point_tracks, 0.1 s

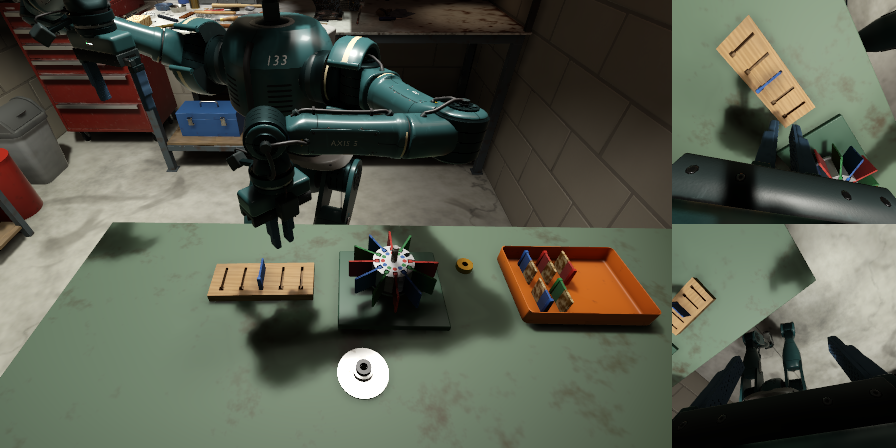R -416 -248 702, 0 74 67, -91 -27 30, 110. L -98 25 644, 1 74 68, 77 -44 46, 16. Base. Camera 598, 0 -74 -67
0: (96.8, 30.5, 0.621)
1: (149.4, 103.1, 0.682)
2: (101.1, 92.3, 0.721)
10: (272.8, 183.0, 0.563)
11: (289.4, 232.2, 0.653)
12: (272.9, 241.1, 0.636)
base: (0.000, 0.000, 0.000)

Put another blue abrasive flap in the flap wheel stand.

0: (96.9, 30.8, 0.621)
1: (149.4, 103.2, 0.682)
2: (101.1, 92.5, 0.722)
10: (256.3, 189.1, 0.582)
11: (275.8, 238.6, 0.667)
12: (256.7, 242.7, 0.659)
